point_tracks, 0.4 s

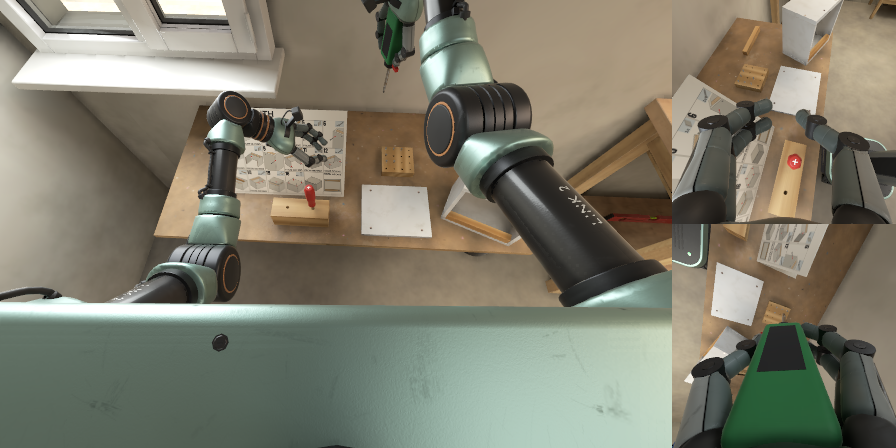R 121 -375 601, -2 26 96, -37 -90 24, 35, tips 0 -27 145, 12 25 146, -12 26 146. L -40 -188 715, 75 14 65, 16 91 -38, 26, tips 0 22 146, 12 -21 146, -12 -21 147. Base. Camera 893, 0 -42 -91
0: (405.7, -10.6, 0.485)
1: (396.5, 58.7, 0.595)
2: (385.9, 39.6, 0.608)
3: (0.000, -0.027, 0.145)
4: (0.012, 0.025, 0.146)
5: (-0.012, 0.026, 0.146)
10: (278.0, 133.4, 0.637)
11: (320.5, 157.0, 0.706)
12: (318.1, 142.6, 0.724)
13: (0.000, 0.022, 0.146)
14: (0.012, -0.021, 0.146)
15: (-0.012, -0.021, 0.147)
base: (0.000, 0.000, 0.000)

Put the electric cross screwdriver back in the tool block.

0: (405.8, -11.3, 0.483)
1: (395.1, 55.5, 0.594)
2: (387.3, 41.6, 0.604)
3: (0.000, 0.016, 0.120)
4: (0.012, -0.010, 0.130)
5: (-0.012, -0.009, 0.132)
10: (277.8, 133.6, 0.637)
11: (320.4, 157.3, 0.705)
12: (317.9, 142.7, 0.723)
14: (0.012, -0.021, 0.147)
base: (-0.023, 0.058, 0.234)
